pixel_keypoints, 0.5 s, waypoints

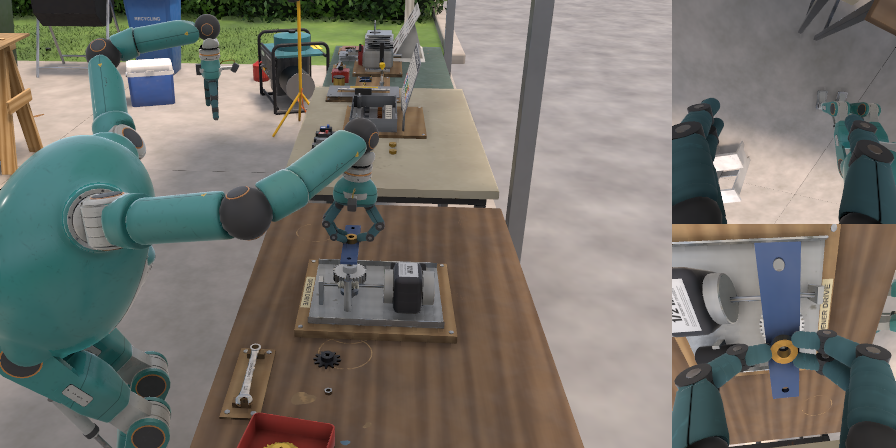R 32 36 1476, -7 90 44, -100 -9 3, 18, tips 0 -19 129, 12 15 131, -12 16 130. L -364 -346 2069, 0 90 44, 23 42 -88, 126, tips 0 75 145, 12 -74 147, -12 -74 147. Base. Camera 829, 0 -90 -44

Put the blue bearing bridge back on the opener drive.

R518448505519524506508523506t500511494i500490495m500491495 L375266500 B500500500
